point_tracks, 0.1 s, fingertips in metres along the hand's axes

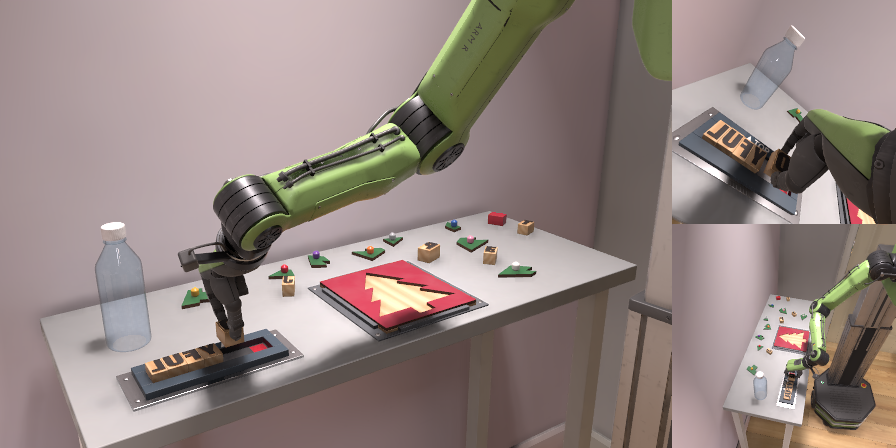R -149 137 915, 8 91 40, -51 -30 81, 17, tips 15 24 124, 15 69 125, 7 45 63, -10 43 56. Base. Camera 491, -3 -94 -33
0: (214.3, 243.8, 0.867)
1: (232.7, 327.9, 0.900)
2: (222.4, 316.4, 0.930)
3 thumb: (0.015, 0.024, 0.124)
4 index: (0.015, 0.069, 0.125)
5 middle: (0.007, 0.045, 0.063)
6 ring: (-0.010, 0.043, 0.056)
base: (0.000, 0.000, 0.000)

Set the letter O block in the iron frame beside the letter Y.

0: (214.8, 249.6, 0.875)
1: (231.5, 330.4, 0.914)
2: (225.6, 323.6, 0.932)
3 thumb: (0.016, 0.036, 0.122)
4 index: (0.017, 0.057, 0.122)
5 middle: (0.007, 0.045, 0.062)
